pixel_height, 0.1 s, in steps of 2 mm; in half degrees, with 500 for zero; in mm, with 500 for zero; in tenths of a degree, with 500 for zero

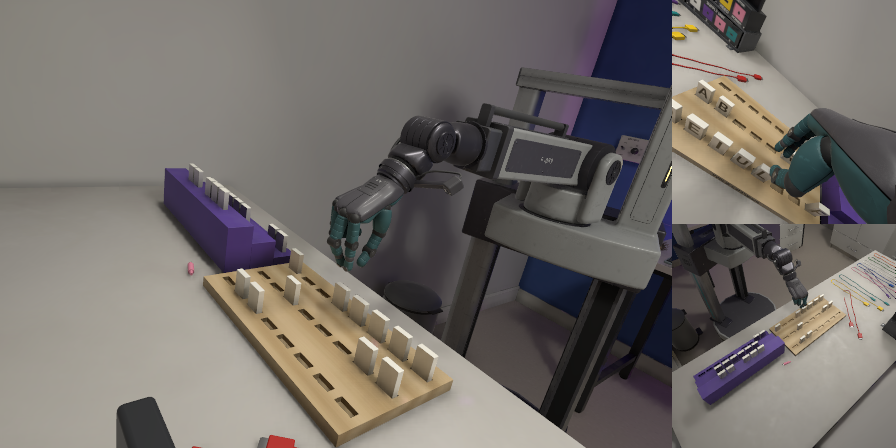R 75 272 625, -5 100 -3, -80 -6 -60, 19, tips 15 30 122, 23 64 123, 6 64 123, -9 31 78, -18 32 70. Base. Camera 1200, 6 33 94, 99 -17 0

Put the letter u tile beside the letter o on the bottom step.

R363280454500499498499t500500500i500500500m500500500r500500499l500500501
